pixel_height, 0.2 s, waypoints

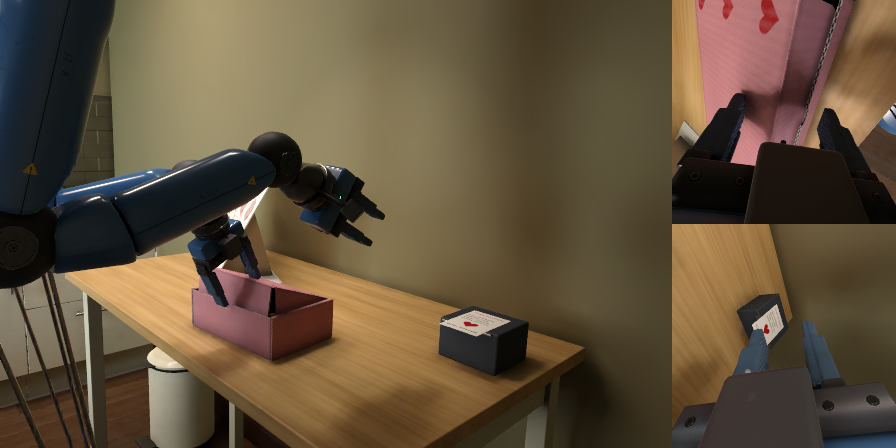R 58 137 823, 63 49 60, 41 -87 28, 38. L -179 276 931, 29 90 33, -59 44 -68, 76. Base. Camera 390, 0 16 99, 100 -3 0

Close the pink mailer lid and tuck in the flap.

R396248218498500498500 L233290105483500515503 B500500500
